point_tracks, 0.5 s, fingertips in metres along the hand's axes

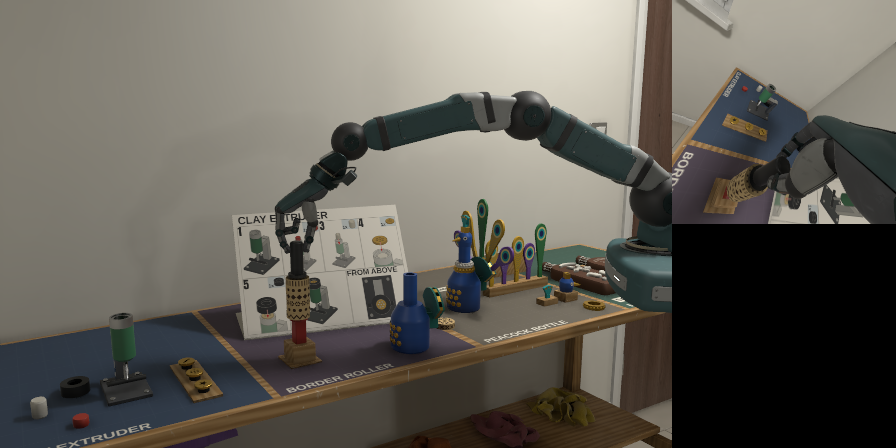R -81 45 1265, 2 98 19, -100 3 -5, 11, tips 13 28 125, 17 64 126, 7 45 69. Base. Camera 1328, -2 -98 -19
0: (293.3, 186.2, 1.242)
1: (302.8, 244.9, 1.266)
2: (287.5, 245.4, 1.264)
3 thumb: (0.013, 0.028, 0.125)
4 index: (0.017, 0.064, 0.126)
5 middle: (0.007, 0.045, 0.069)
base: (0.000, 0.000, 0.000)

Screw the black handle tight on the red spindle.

0: (293.4, 186.1, 1.243)
1: (304.6, 244.7, 1.266)
2: (285.9, 245.3, 1.265)
3 thumb: (0.010, 0.025, 0.124)
4 index: (0.020, 0.069, 0.126)
